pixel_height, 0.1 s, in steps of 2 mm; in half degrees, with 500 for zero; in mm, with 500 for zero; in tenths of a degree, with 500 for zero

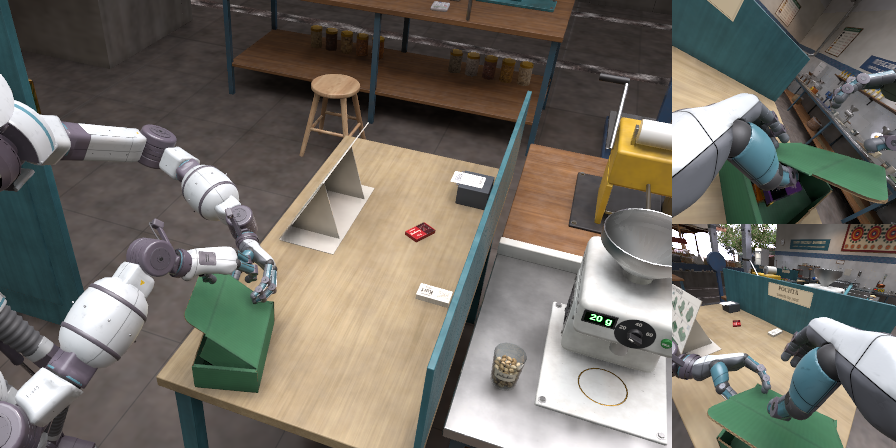R -229 1091 1241, 15 87 46, 98 -21 6, 70, tips 21 13 153, 30 103 155, 6 103 155. L -204 1212 1314, -32 31 -90, -94 3 35, 46, tips 22 -23 154, 30 -89 155, 6 -89 155. Base. Camera 2135, 2 60 80, 100 -3 0

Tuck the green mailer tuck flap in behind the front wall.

R227271515497500500501t500500500i500500500 L244291460501500501485t500496499i500501500m499507498 B500500500
